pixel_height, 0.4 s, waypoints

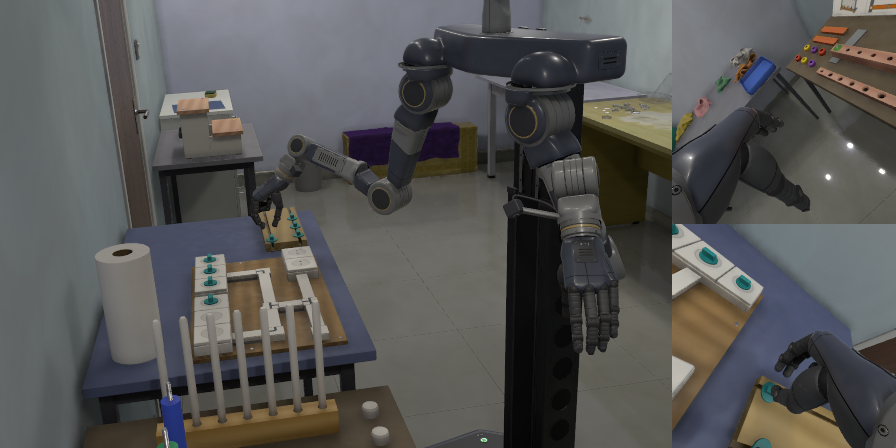R -230 688 2036, 0 100 0, -99 0 -10, 18, tips 15 30 124, 24 63 125, 6 63 125, -10 40 66, -22 39 59. L 341 556 1063, 0 100 0, 9 0 100, 96, tips 15 12 123, 21 -106 124, 4 -106 125, -13 -107 122, -28 -104 102. Base. Camera 772, -2 33 95, 100 6 0

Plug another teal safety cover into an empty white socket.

R269224074500500500501t500500500i500500500m500500500r500500500l500500500 L574326216 B500500500
